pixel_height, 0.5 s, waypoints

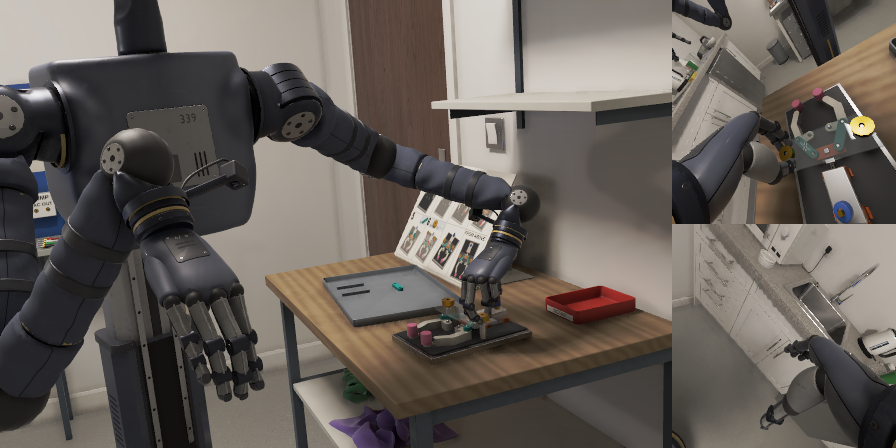R -138 261 635, 0 100 0, 60 0 -80, 96, tips 15 -12 123, 21 106 124, 4 106 125, -13 107 122, -28 104 102. L 237 457 1241, 0 100 0, 81 0 59, 17, tips 16 -31 124, 24 -63 125, 6 -64 126, -10 -40 59, -21 -40 53. Base. Camera 524, -2 20 98, 100 9 0

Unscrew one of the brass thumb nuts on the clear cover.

R220362262 L482313067499377500485t501482494i498508497m500511496r499498498l500499499 B500500500
